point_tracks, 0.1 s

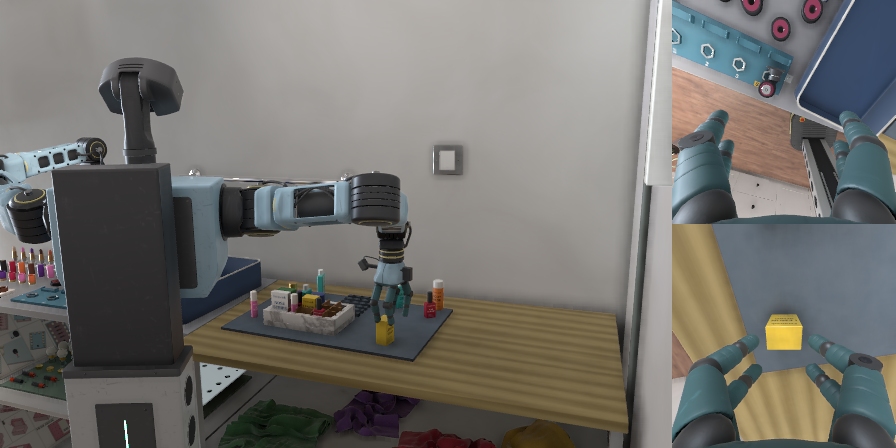R 134 217 1466, 2 98 20, 57 -18 80, 50, tips 19 -33 131, 19 33 131, -19 33 131, -19 -33 131. L -676 9 1728, 2 98 20, 100 -2 -1, 112, tips 19 66 131, 19 -66 131, -19 -66 131, -19 66 131. Base. Camera 599, -2 -98 -20
0: (390.5, 265.0, 1.442)
1: (383.2, 317.4, 1.438)
2: (397.6, 308.8, 1.494)
3: (0.019, -0.033, 0.131)
4: (0.019, 0.033, 0.131)
5: (-0.019, 0.033, 0.131)
6: (-0.019, -0.033, 0.131)
10: (93.1, 184.3, 1.704)
11: (120.5, 225.7, 1.727)
12: (74.3, 226.6, 1.728)
13: (0.019, 0.066, 0.131)
14: (0.019, -0.066, 0.131)
15: (-0.019, -0.066, 0.131)
16: (-0.019, 0.066, 0.131)
base: (0.000, 0.000, 0.000)

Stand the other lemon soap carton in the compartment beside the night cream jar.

0: (390.9, 271.0, 1.444)
1: (383.6, 323.3, 1.441)
2: (398.0, 314.4, 1.497)
3: (0.019, -0.034, 0.131)
10: (93.1, 184.3, 1.704)
11: (120.6, 225.7, 1.728)
12: (74.4, 226.7, 1.728)
